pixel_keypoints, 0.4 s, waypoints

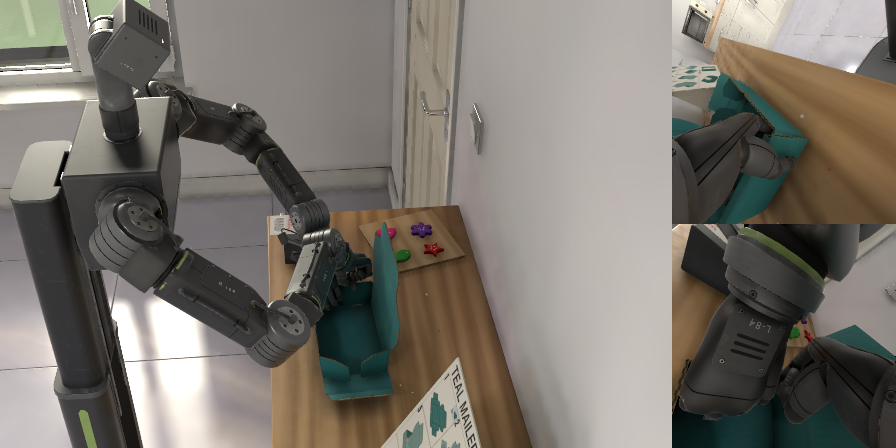R 38 138 2012, 16 83 54, 48 -54 69, 0, tips 18 37 68, 14 43 106, 5 36 62, -8 34 56, -19 32 50. L -22 171 2053, 28 64 72, 2 -75 66, 4, tips 16 -36 104, 22 -53 105, 4 -51 103, -11 -47 101, -23 -50 92. Base. Camera 1397, -2 -80 -60

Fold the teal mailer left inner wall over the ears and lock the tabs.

R508514495514586495518578495t499499500i500498499m500500501r500500501 L473565500490608499489617501t500469481i495518493m500504499r501504498l500500500 B500500500
